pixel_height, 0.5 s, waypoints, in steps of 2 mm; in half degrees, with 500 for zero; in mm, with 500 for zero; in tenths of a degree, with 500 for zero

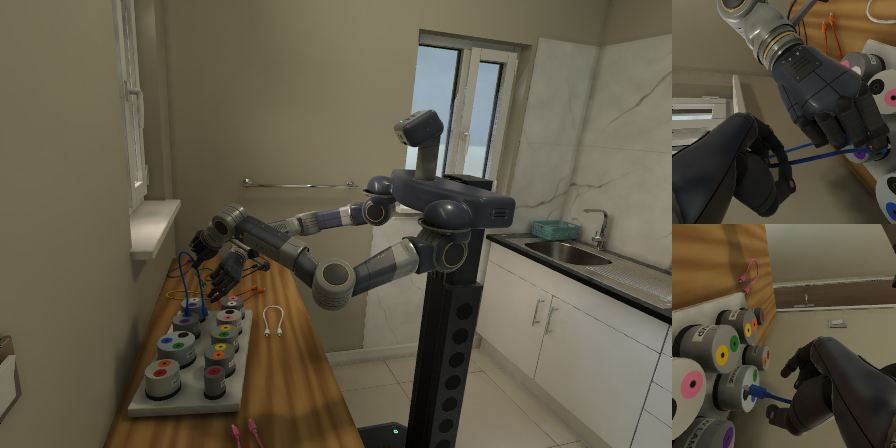R -326 505 996, -61 67 -43, 43 -18 -89, 24, tips 15 20 124, 15 74 125, 7 43 74, -10 40 66, -21 39 60. L -375 413 989, -64 77 -7, 10 0 -99, 0, tips 18 -39 107, 19 -53 108, 6 -45 62, -10 -43 56, -22 -42 51. Base. Camera 1504, 2 26 97, 100 -6 0

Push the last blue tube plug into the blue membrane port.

R203302493500500501501t500500500i500500500m500500500r500501500l500500500 L193266546500500500501t504473479i506524479m500501500r500500500l501501502 B500500500
